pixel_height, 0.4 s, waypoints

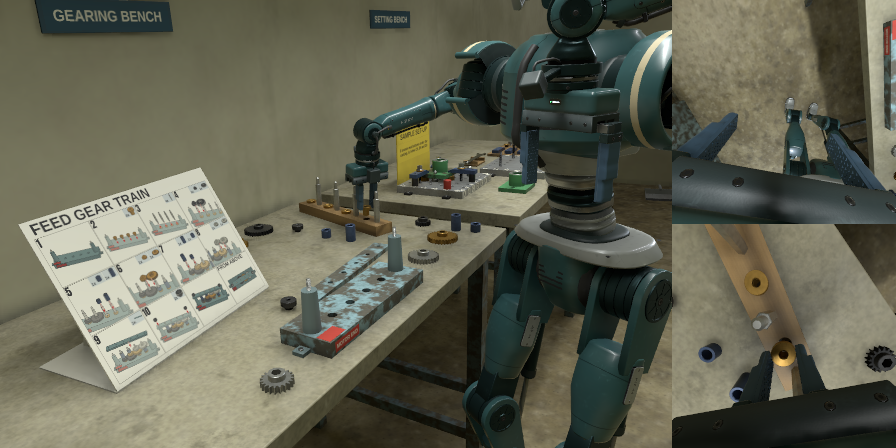R 59 418 1482, -6 99 12, 88 0 47, 29. L 288 185 703, 0 100 0, -44 0 90, 110. Base. Camera 492, -2 30 95, 100 6 0

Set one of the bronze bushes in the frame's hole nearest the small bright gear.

R363182143498494501471 B500500500
